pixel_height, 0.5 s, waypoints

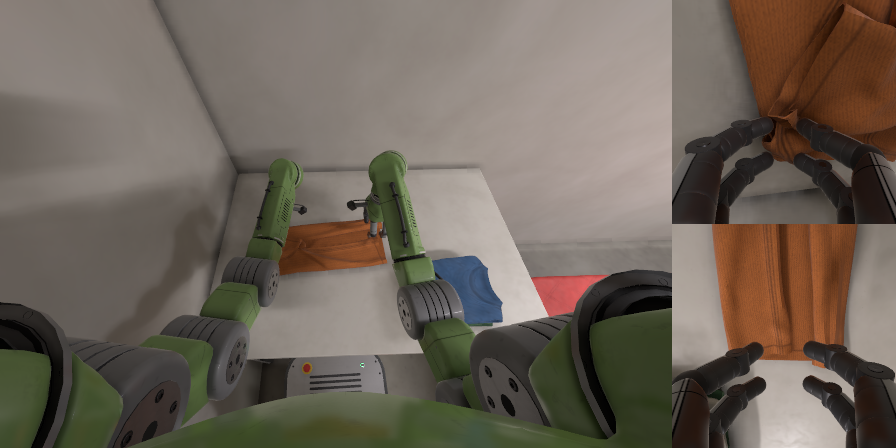R 120 665 406, 0 100 0, -13 0 99, 35, tips 19 -25 146, 18 25 146, -18 26 147, -18 -26 147. L -222 738 439, -33 93 -14, 4 -14 -99, 20, tips 18 18 147, 18 -18 147, -18 -17 147, -18 17 146. Base. Head -3 58. Camera 775, 0 85 53, 100 0 0

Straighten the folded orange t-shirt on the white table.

R373225110500500500501t500500500i500499500m500499500r500501500 L273222056510500494510t500505500i500494500m500494500r500506500 B500500500
